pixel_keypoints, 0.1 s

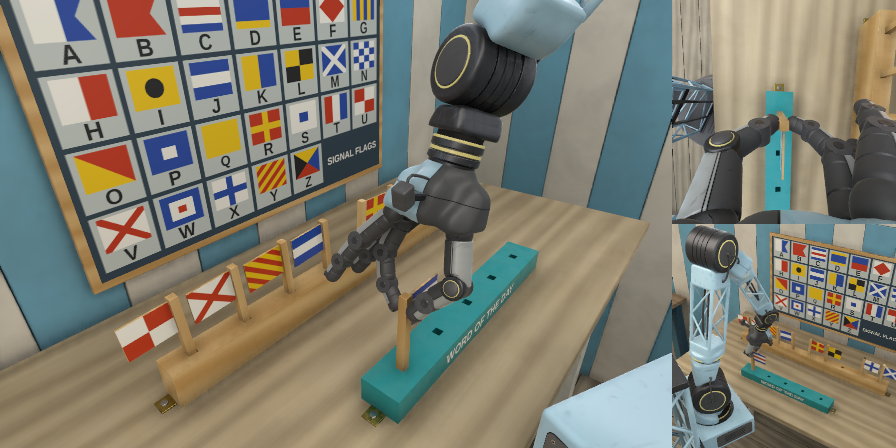R 89 95 521, -25 93 26, -71 -36 60, 6, tips 0 -17 175, 30 99 175, 0 13 177, -30 104 173. Base. Camera 476, -4 -89 -46

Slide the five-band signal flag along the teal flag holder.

R597488509575626513563615505t500510496i500499500m500485494r500501499 B500500500
